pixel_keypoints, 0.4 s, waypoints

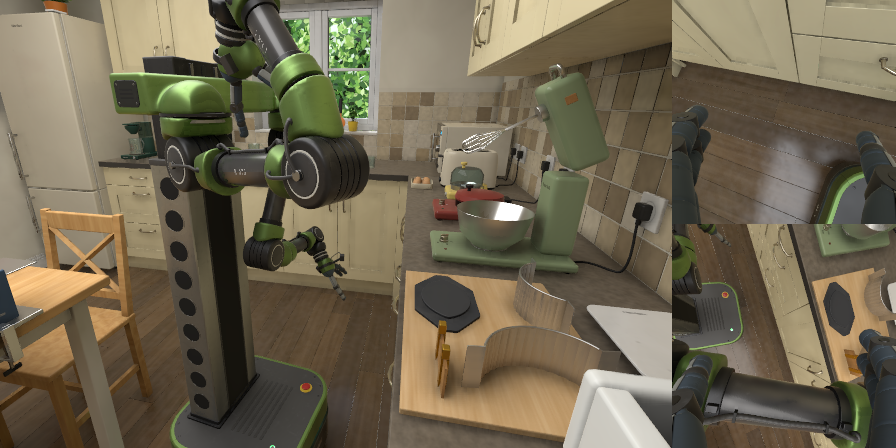R -128 -205 687, 40 79 47, 87 -16 -47, 126, tips 0 -75 146, 12 74 147, -12 74 147. L 27 250 1453, 56 71 44, 0 53 -85, 126, tips 0 75 145, 12 -74 147, -12 -74 147. Base. Camera 1307, 1 -95 -33

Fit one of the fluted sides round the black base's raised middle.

R402251499407359499465325498 L489560500 B457596500
